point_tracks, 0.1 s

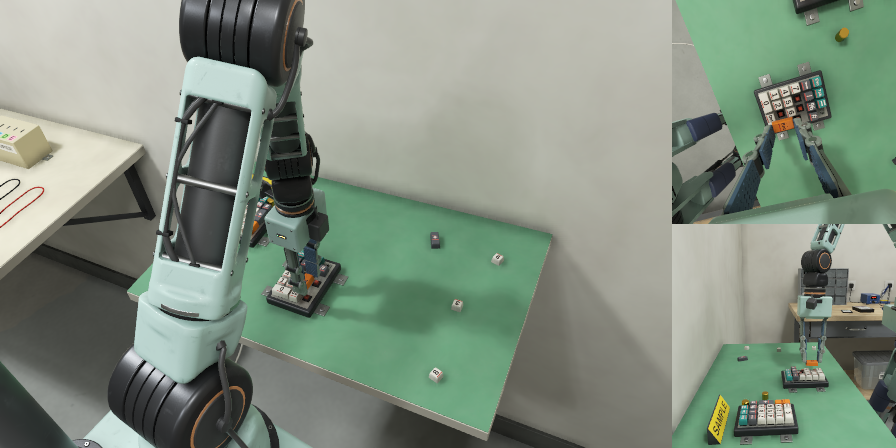R -55 94 1037, 6 69 72, 47 -66 59, 35. Base. Camera 847, -10 -72 -69
0: (298.0, 229.3, 0.951)
1: (297.4, 285.3, 1.021)
2: (312.4, 264.0, 1.053)
base: (0.000, 0.000, 0.000)

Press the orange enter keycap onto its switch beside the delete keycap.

0: (299.0, 234.1, 0.948)
1: (298.2, 290.3, 1.017)
2: (312.0, 269.8, 1.049)
